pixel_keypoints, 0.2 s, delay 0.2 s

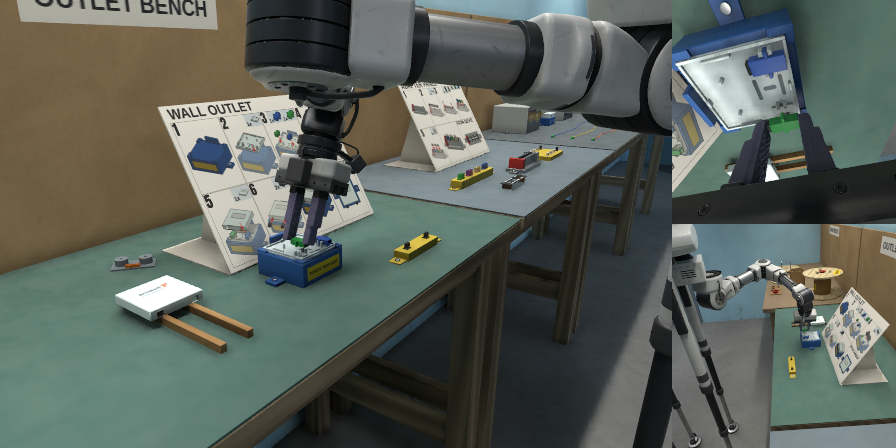R -56 17 794, -21 98 2, 79 18 -58, 30. Base. Camera 1139, -1 -95 -31

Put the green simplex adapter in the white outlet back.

R488414491460520489470527512
